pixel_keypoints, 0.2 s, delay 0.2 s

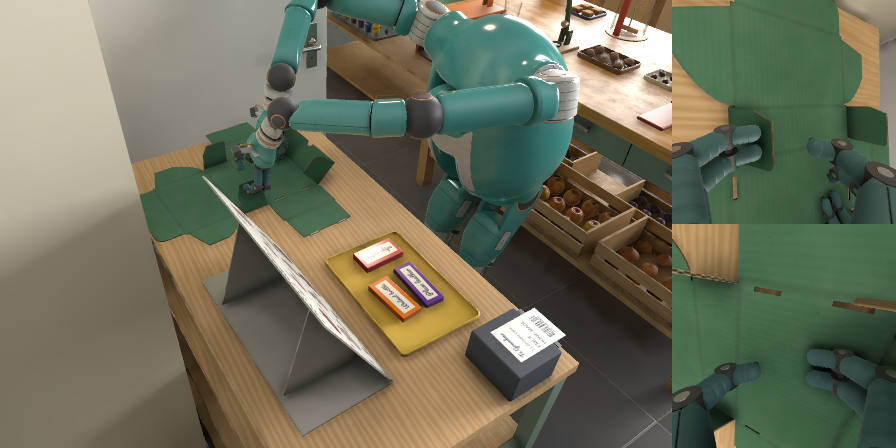R -200 -169 1527, -26 87 41, 61 -18 77, 44, tips 0 -31 130, 12 30 131, -12 30 131. L -226 -112 1387, -47 55 69, -45 -82 36, 44, tips 0 31 130, 12 -30 131, -12 -30 133. Base. Camera 888, 2 -76 -65

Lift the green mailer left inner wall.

R436350507417414504436411508t500501500i500503502m500513506 L438372463419410472432443467t500500500i500500500m500500499 B500500500
